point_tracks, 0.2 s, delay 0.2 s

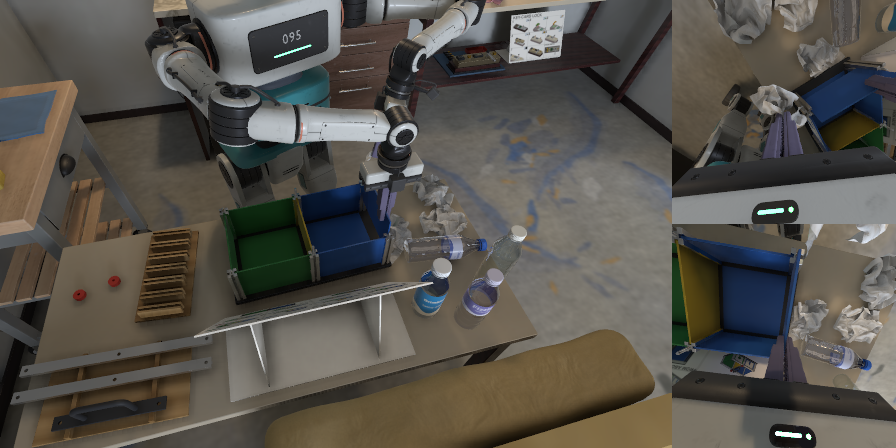R 117 -25 910, -1 62 78, 96 -21 18, 3. L 112 -198 1018, -22 73 64, -7 65 -76, 2. Base. Camera 1616, 1 -62 -79
0: (388.6, 177.6, 0.816)
1: (378.1, 213.7, 0.907)
2: (386.8, 211.8, 0.912)
10: (389.6, 110.6, 0.941)
11: (376.0, 153.2, 1.010)
12: (375.8, 149.1, 1.027)
base: (0.000, 0.000, 0.000)

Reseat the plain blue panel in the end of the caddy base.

0: (388.7, 177.5, 0.816)
1: (378.6, 213.5, 0.908)
2: (386.3, 211.8, 0.911)
10: (388.9, 107.6, 0.935)
11: (375.1, 150.4, 1.004)
12: (375.0, 146.8, 1.019)
